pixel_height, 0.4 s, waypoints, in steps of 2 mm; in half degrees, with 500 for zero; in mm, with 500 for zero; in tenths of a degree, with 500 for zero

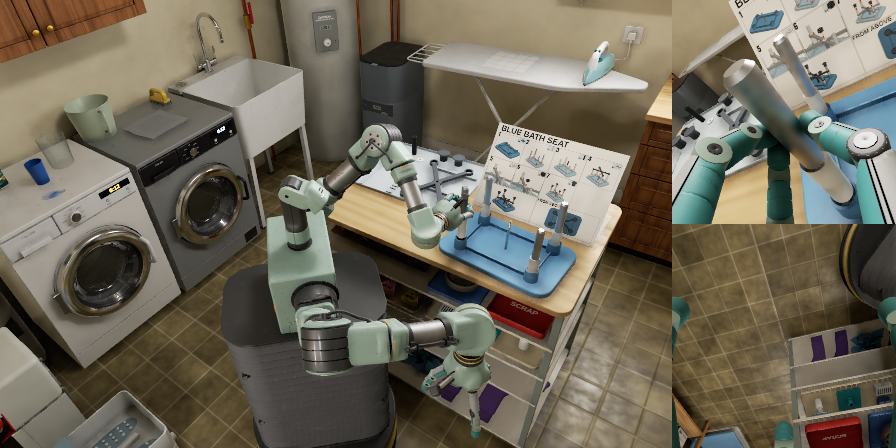R 190 989 590, 0 100 0, -13 0 99, 142, tips 0 -82 147, 71 41 147, -71 41 147. L 300 920 1187, 57 25 78, 81 1 -59, 14, tips 0 22 151, 6 -10 148, -7 -9 149. Base. Camera 1952, -6 63 78, 100 9 0

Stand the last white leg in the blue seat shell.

R462395481500500500500 L460207510502500500486t500474489i492516493m510516492 B500500500
